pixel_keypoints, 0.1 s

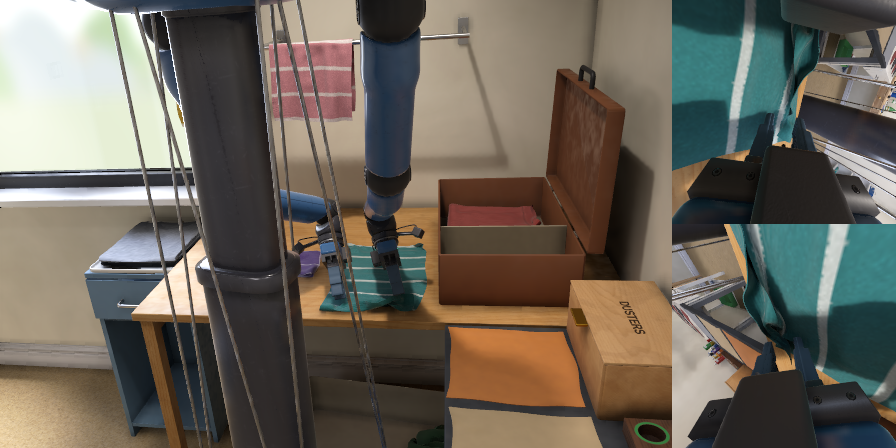R 157 169 1451, 21 92 -33, 17 30 94, 28. L 7 175 1471, 14 92 -36, -17 -33 -93, 28. Base. Camera 1516, -8 -92 -38

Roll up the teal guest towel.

R550529501560594502562599502 L495532501500595502503601502 B500500500
